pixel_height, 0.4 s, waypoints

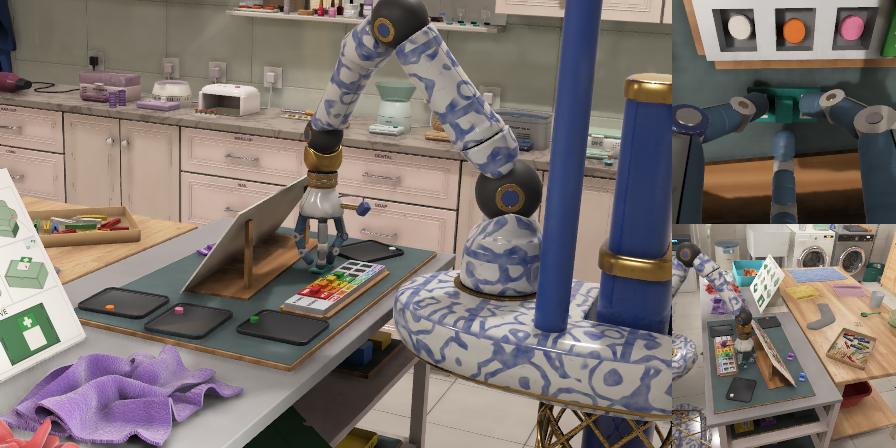R -9 573 1831, 1 100 -1, -82 0 -57, 28, tips 0 -22 146, 19 11 147, -19 11 146. Base. Camera 608, 1 26 96, 100 -4 0

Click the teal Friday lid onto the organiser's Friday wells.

R319259033500500500494t500504500i496498500m504498500 B500500500
